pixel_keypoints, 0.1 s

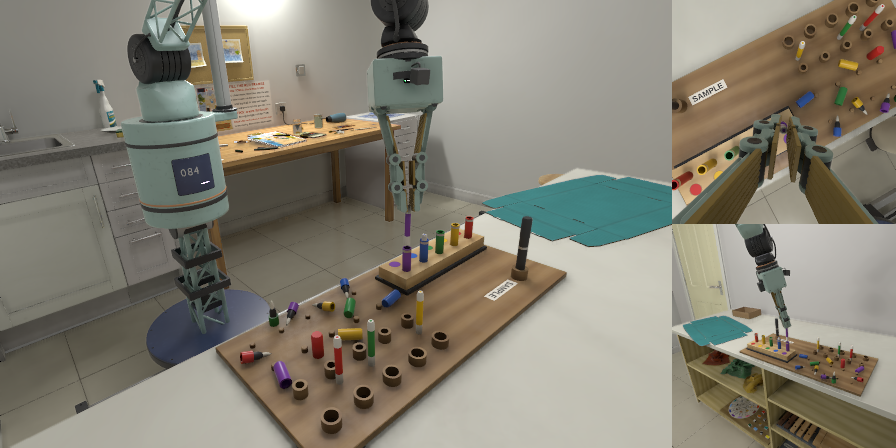R 133 -46 737, 6 99 14, -100 7 -5, 9. Base. Camera 440, -5 -92 -39

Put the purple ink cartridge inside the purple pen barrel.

R568369505577467504565468505 B500500500
